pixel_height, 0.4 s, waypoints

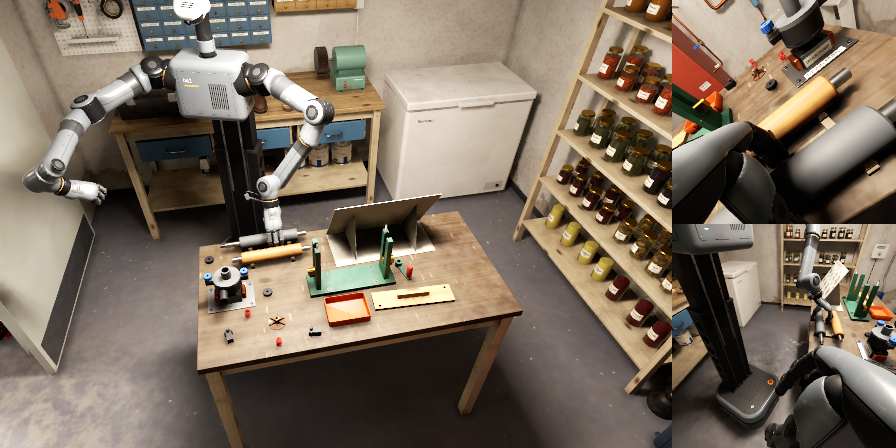R -875 1008 1281, -17 83 53, 99 14 9, 19, tips 17 22 123, 26 71 125, 6 44 75, -13 40 66. L -252 1244 1317, -3 99 14, -25 -14 96, 72, tips 17 -2 124, 28 -90 124, 6 -91 125, -17 -91 121. Base. Camera 1288, 1 66 75, 100 -1 0

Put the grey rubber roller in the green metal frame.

R095195280500500500501t500500500i500500500m500500500r500500500 L271236044500500500486t500495500i499510500m500509500r500509500
